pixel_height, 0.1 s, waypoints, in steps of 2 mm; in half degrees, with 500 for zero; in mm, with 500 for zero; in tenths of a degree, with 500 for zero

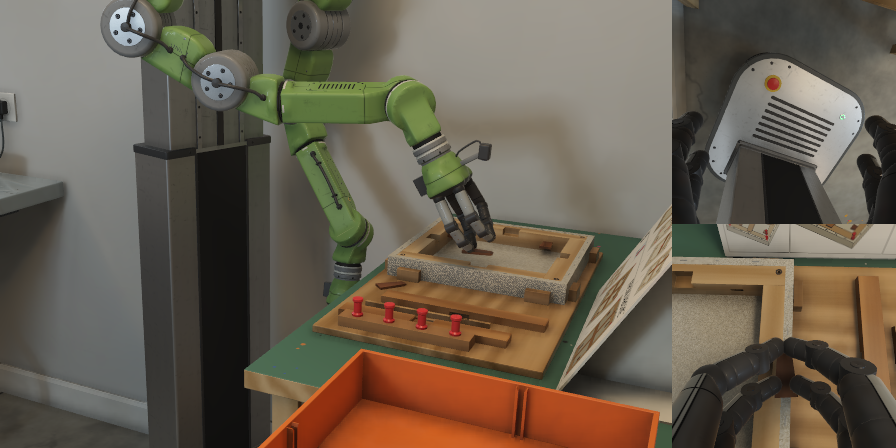R 243 386 1281, 49 85 -20, -37 0 -93, 0, tips 18 -6 146, 18 7 146, -18 12 147, -18 -10 147. L 26 737 1615, -7 98 -16, -27 -18 -95, 126, tips 18 74 147, 18 -74 147, -18 -74 147, -18 74 147. Base. Camera 1308, 1 28 96, 100 -2 0

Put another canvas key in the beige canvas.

R515238456500505500500t500502499i500496498m500494498r500507497 L340345285499499500500r500500500 B500500499
